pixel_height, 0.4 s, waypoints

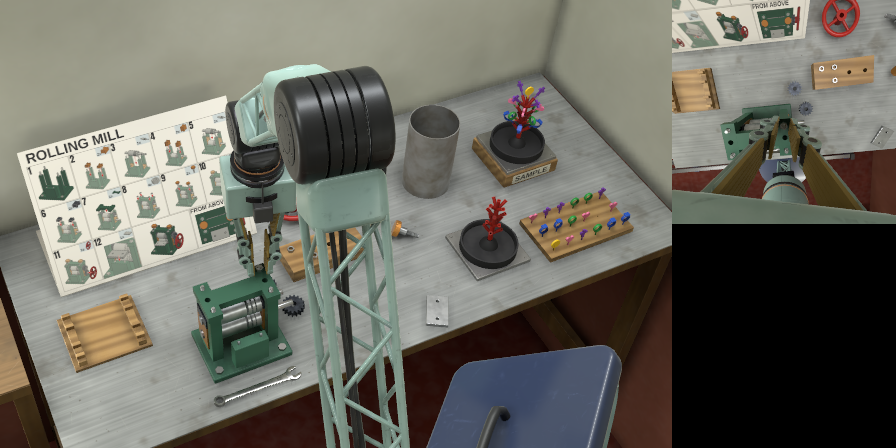R -79 1430 1195, 0 100 0, 98 0 21, 21. Base. Camera 1611, 3 74 67, 100 -4 0

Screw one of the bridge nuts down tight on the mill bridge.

R258260181500427500501 B500500500
